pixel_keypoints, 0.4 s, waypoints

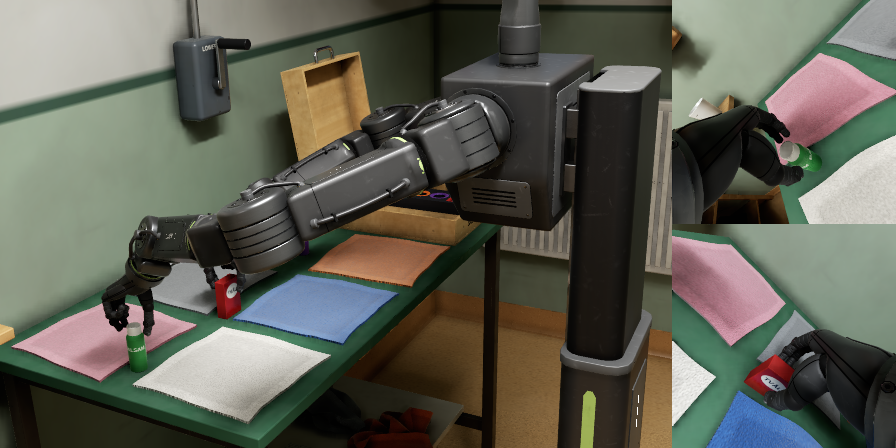R -210 117 1647, 4 94 33, -87 -13 47, 44, tips 13 11 104, 20 67 105, 5 67 105, -8 33 56, -18 33 50. L -343 173 1446, 4 94 33, 87 13 -47, 42, tips 13 -12 104, 20 -67 105, 5 -67 105, -8 -34 56, -18 -33 50. Base. Camera 1532, -4 -94 -33

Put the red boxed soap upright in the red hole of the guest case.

R386501500402591501380584498t500505500i500495500m500495500r500500499l500500499 L291552500311655502287645499t500496500i500505500m500504500r500500500l500500500 B500501500
